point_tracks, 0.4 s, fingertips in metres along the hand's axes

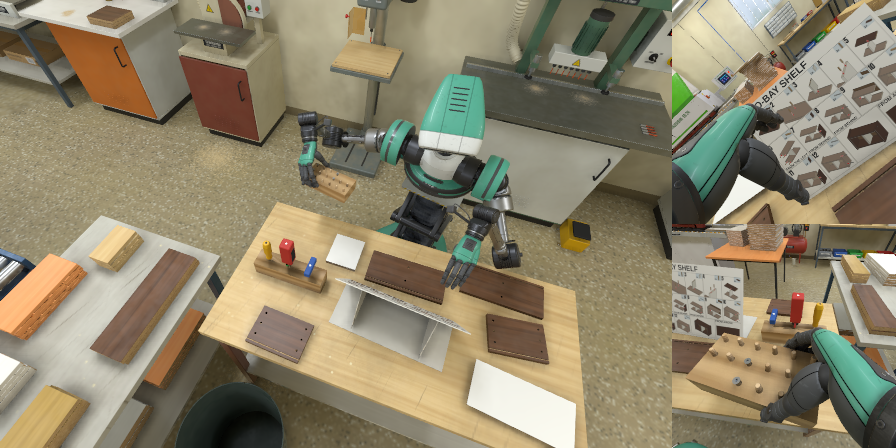R -55 -182 1309, 47 73 50, -50 69 -53, 85, tips 15 -6 124, 21 93 125, 4 94 126, -12 94 122, -29 106 101. L 373 159 1120, -21 79 57, 49 -42 77, 96, tips 15 12 123, 21 -106 124, 4 -106 125, -13 -107 122, -28 -104 102. Base. Camera 1209, 3 -60 -80
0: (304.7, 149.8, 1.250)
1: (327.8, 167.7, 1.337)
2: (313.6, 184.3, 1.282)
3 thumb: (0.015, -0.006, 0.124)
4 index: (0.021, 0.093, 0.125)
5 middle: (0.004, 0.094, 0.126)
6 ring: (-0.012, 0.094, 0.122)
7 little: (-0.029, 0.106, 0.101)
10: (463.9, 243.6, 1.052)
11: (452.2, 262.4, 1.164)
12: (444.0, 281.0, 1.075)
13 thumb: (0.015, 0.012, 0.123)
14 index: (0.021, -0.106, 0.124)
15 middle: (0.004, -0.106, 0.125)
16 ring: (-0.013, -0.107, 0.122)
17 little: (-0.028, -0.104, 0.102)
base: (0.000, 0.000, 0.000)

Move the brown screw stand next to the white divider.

0: (290.4, 169.1, 1.282)
1: (312.9, 185.3, 1.369)
2: (302.1, 200.4, 1.319)
3 thumb: (0.013, 0.055, 0.118)
4 index: (0.020, 0.060, 0.122)
5 middle: (0.004, 0.075, 0.123)
6 ring: (-0.012, 0.086, 0.123)
7 little: (-0.026, 0.103, 0.103)
10: (463.9, 243.6, 1.052)
11: (452.2, 262.3, 1.164)
12: (444.0, 280.9, 1.075)
